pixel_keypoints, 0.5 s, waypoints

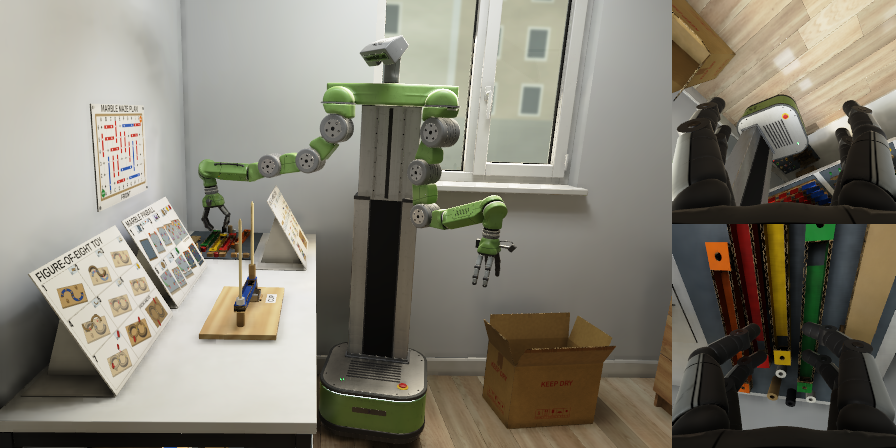R -526 10 2193, 12 97 22, -99 12 -1, 46, tips 18 -34 147, 18 28 147, -18 29 147, -18 -30 147. L 544 192 1783, -3 97 22, -56 16 -81, 126, tips 18 74 147, 18 -74 147, -18 -74 147, -18 74 147. Base. Camera 1350, 4 -97 -22

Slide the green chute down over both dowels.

R374459495382498496371499495t500509500i500496500m500495500r500505500 L652530500642585500654570500 B500500500
